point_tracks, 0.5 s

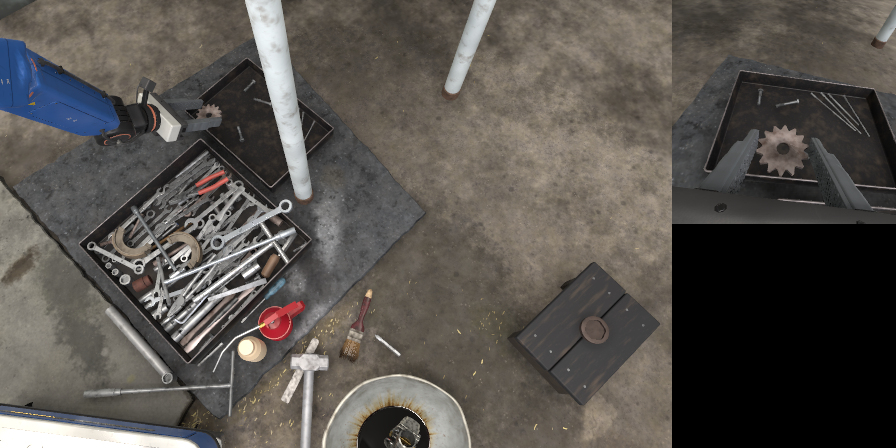R -341 -293 1190, 54 -26 80, 70 67 -26, 67. Camera 1167, -1 -32 -95
0: (167.9, 115.2, 1.095)
1: (195.8, 102.1, 1.202)
2: (216.5, 122.0, 1.179)

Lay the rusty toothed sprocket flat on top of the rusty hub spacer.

0: (176.7, 146.9, 1.029)
1: (212.0, 132.4, 1.131)
2: (228.7, 152.9, 1.105)
